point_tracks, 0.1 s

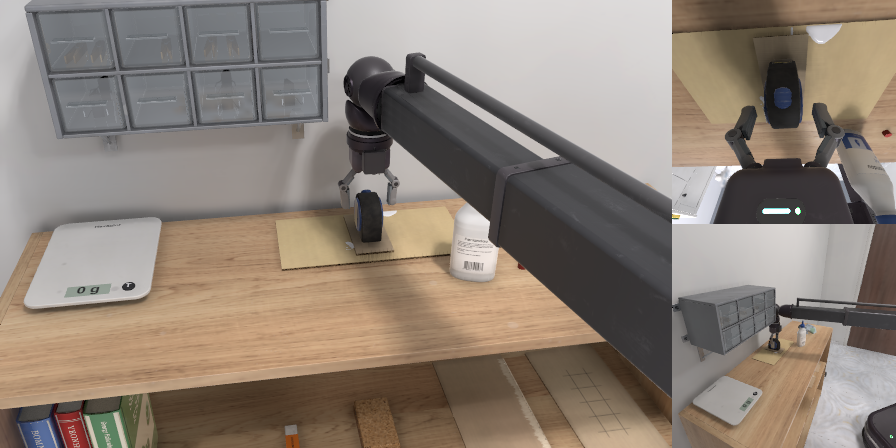R 51 -33 1008, 1 86 51, 99 -8 12, 61. Camera 1354, -1 -86 -52
0: (368.8, 131.1, 0.947)
1: (342.2, 204.0, 1.003)
2: (392.5, 199.9, 1.013)

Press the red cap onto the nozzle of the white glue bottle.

0: (369.2, 113.0, 0.932)
1: (342.2, 188.0, 0.989)
2: (393.1, 184.0, 0.999)
